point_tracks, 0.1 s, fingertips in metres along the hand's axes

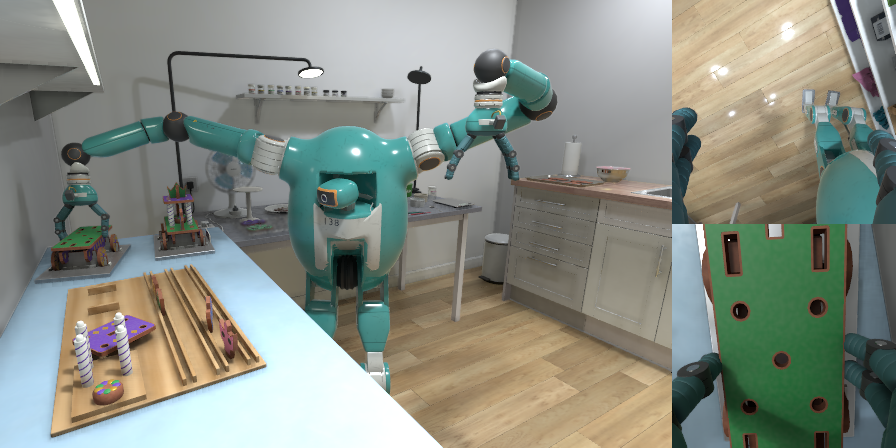R -753 31 1179, 5 100 7, -96 7 -26, 91, tips 0 -56 146, 12 52 147, -12 52 147. L 341 -118 923, 0 97 25, -100 -1 3, 126, tips 0 75 145, 12 -74 147, -12 -74 147. Base. Camera 414, 0 -97 -25
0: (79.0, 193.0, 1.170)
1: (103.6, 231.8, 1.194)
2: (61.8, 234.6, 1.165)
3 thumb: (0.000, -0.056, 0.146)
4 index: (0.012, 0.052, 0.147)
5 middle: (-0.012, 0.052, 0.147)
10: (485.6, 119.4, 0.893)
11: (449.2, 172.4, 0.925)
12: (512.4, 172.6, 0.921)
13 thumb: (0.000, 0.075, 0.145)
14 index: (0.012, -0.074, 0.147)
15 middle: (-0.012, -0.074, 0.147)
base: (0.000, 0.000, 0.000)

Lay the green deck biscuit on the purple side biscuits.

0: (79.4, 194.7, 1.171)
1: (101.2, 233.7, 1.193)
2: (65.0, 236.1, 1.167)
3 thumb: (0.000, -0.048, 0.147)
4 index: (0.012, 0.046, 0.147)
5 middle: (-0.012, 0.046, 0.147)
